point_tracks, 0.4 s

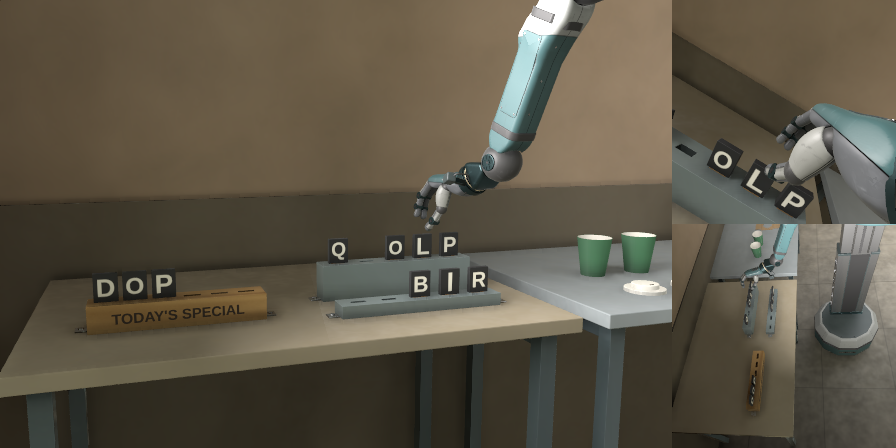R 193 -13 1404, -38 82 43, -27 -54 80, 35, tips 15 22 125, 21 72 125, 4 72 126. Base. Camera 1153, 0 -99 -14
0: (449.3, 169.9, 1.353)
1: (429.0, 224.1, 1.382)
2: (419.4, 210.6, 1.426)
3: (0.015, 0.022, 0.125)
4: (0.021, 0.072, 0.125)
5: (0.004, 0.072, 0.126)
base: (0.000, 0.000, 0.000)

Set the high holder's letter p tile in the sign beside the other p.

0: (448.9, 169.9, 1.353)
1: (428.7, 224.2, 1.382)
2: (419.0, 210.7, 1.426)
3: (0.015, 0.021, 0.125)
5: (0.004, 0.072, 0.125)
base: (-0.054, 0.000, 0.000)
